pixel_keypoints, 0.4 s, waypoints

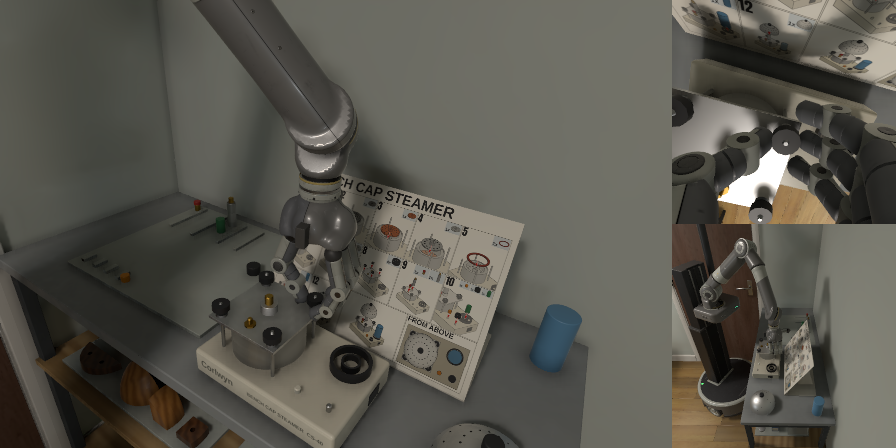R -35 114 657, -7 89 46, 94 21 -27, 22, tips 0 -22 175, 30 19 177, 0 24 178, -30 15 177. Base. Camera 1342, 7 -89 -45

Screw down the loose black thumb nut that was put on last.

R482506502476596510481611493t500502500i500500501m500495499r500501500 B500500500
